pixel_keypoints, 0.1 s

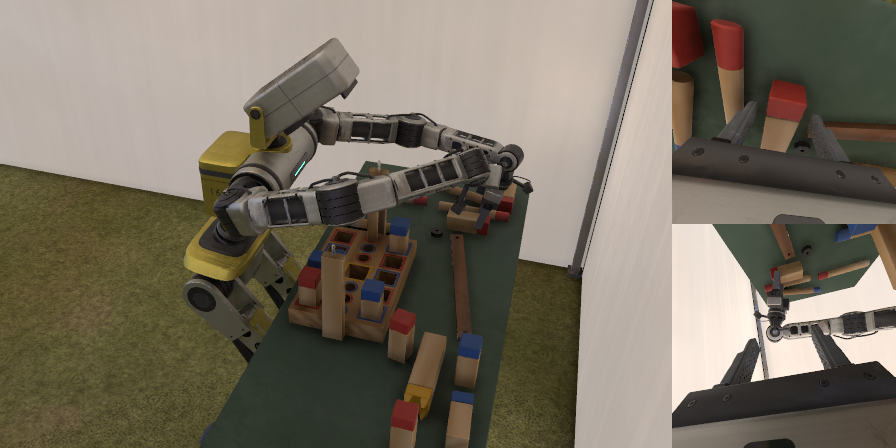R 329 -103 1612, 24 8 97, -95 -18 25, 70. L 416 -21 1978, -24 75 61, -31 54 -78, 71. Base. Camera 1162, 0 -82 -57

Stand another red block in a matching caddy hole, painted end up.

R636422500 L658450507640510507644485507 B500500500
